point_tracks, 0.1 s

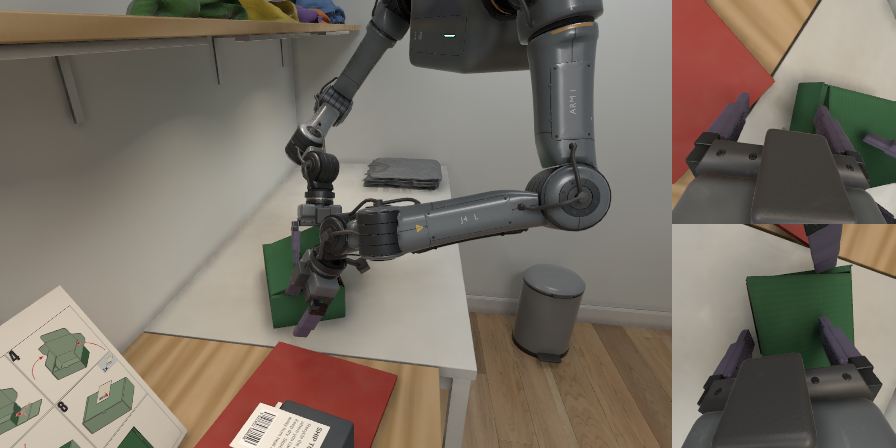R -39 79 948, -2 100 -1, -96 -2 -27, 94. L -77 170 824, -44 74 51, -23 -64 73, 94. Base. Camera 582, -3 -91 -42
0: (318.6, 205.0, 0.949)
1: (341.7, 257.3, 0.963)
2: (293.1, 257.5, 0.933)
10: (322.0, 267.1, 0.763)
11: (292.1, 286.9, 0.866)
12: (301.4, 332.3, 0.783)
base: (0.000, 0.000, 0.000)

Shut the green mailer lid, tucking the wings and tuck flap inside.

0: (326.1, 208.3, 0.955)
1: (347.5, 260.8, 0.969)
2: (299.5, 259.8, 0.939)
10: (322.4, 269.2, 0.768)
11: (292.8, 290.7, 0.869)
12: (302.8, 335.1, 0.784)
